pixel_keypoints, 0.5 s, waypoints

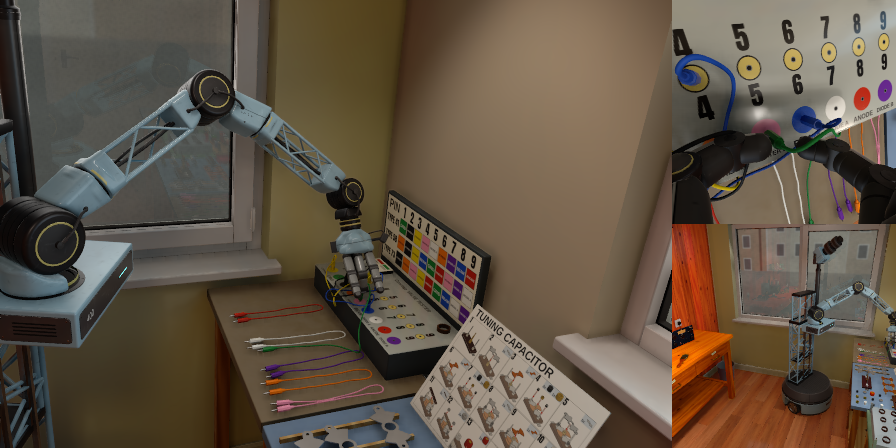R 72 189 1658, 17 99 0, 12 -2 -99, 22, tips 0 -24 158, 30 125 157, 0 22 160, -30 123 159. Base. Camera 1631, 8 -93 -35

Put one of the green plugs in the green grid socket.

R527539494524600501523604506t500500500i500500500m500500500r500503497 B500500500
